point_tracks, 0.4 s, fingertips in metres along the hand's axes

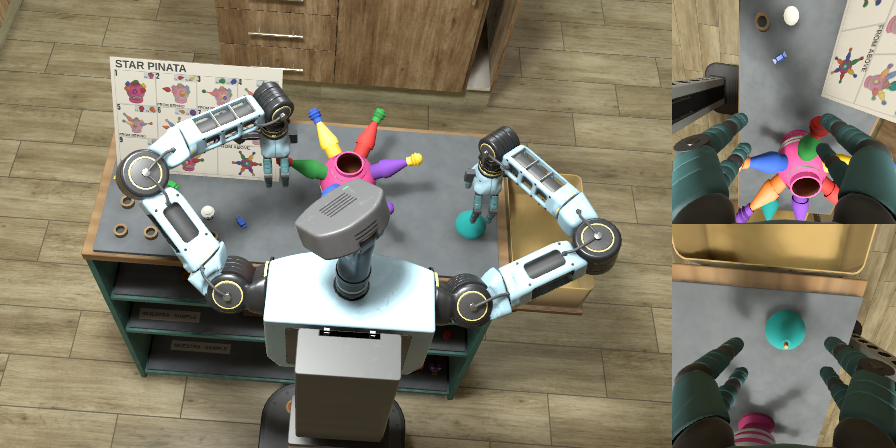R 344 -55 1898, -5 52 85, 2 85 -52, 84, tips 19 -50 131, 19 50 131, -19 49 131, -19 -50 131. L -137 -132 1799, -4 52 86, -8 -85 51, 75, tips 19 45 131, 19 -46 131, -19 -45 131, -19 45 131. Base. Camera 2566, 4 -52 -85
0: (488.2, 171.3, 1.796)
1: (475.0, 182.4, 1.925)
2: (480.1, 218.4, 1.871)
3 thumb: (0.019, -0.050, 0.131)
4 index: (0.019, 0.050, 0.131)
5 middle: (-0.019, 0.049, 0.131)
6 ring: (-0.019, -0.050, 0.131)
10: (273.6, 132.8, 1.696)
11: (274.4, 148.4, 1.823)
12: (276.1, 182.2, 1.774)
13 thumb: (0.019, 0.045, 0.131)
14 index: (0.019, -0.046, 0.131)
15 middle: (-0.019, -0.045, 0.131)
16 ring: (-0.019, 0.045, 0.131)
base: (0.000, 0.000, 0.000)

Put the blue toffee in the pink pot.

0: (487.3, 174.2, 1.803)
1: (474.5, 185.0, 1.933)
2: (479.7, 221.0, 1.879)
4 index: (0.019, 0.051, 0.131)
5 middle: (-0.019, 0.050, 0.131)
10: (254.0, 147.8, 1.715)
11: (263.1, 163.3, 1.842)
12: (249.8, 195.5, 1.793)
13 thumb: (0.019, 0.046, 0.131)
15 middle: (-0.019, -0.046, 0.131)
